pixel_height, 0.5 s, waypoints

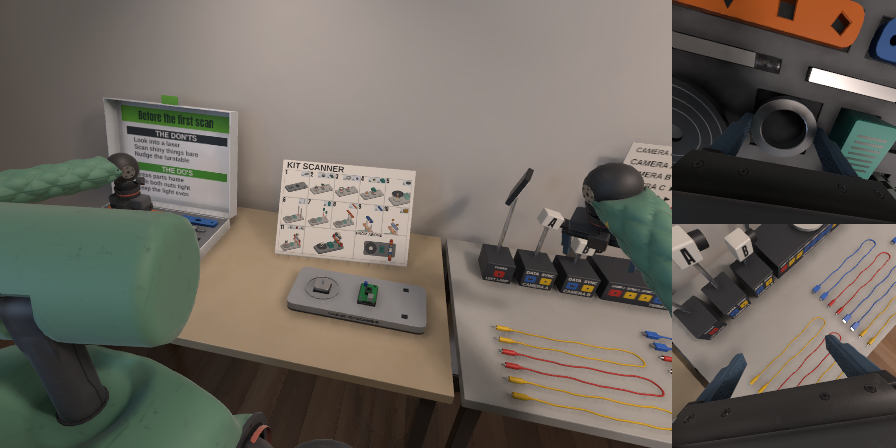R 595 424 646, 41 88 24, 71 -14 -69, 110. L -594 632 990, 0 100 0, 98 0 -20, 83. Base. Camera 679, 3 50 86, 100 -6 0

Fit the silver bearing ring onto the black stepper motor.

R597256255 L141210122500498500494 B500500500
